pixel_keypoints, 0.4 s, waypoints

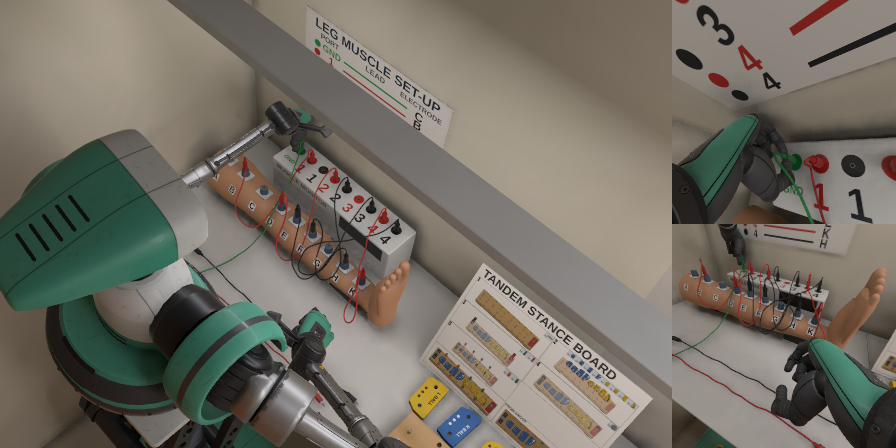R -90 232 1654, -45 24 86, 61 -62 49, 11, tips 17 28 106, 17 66 108, 7 43 74, -10 40 66, -22 39 59. L -91 -205 1925, -5 57 82, -27 78 -56, 2, tips 17 -32 109, 19 -53 109, 6 -45 63, -10 -43 56, -22 -42 51. Base. Camera 2420, 6 -58 -81

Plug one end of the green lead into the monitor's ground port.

R482646500454663500463648500t500500500i500500500m500500500r500500500l500500499 L464333501464385501464379499t503474482i505522482m500500500r500500500l501501501 B500500500
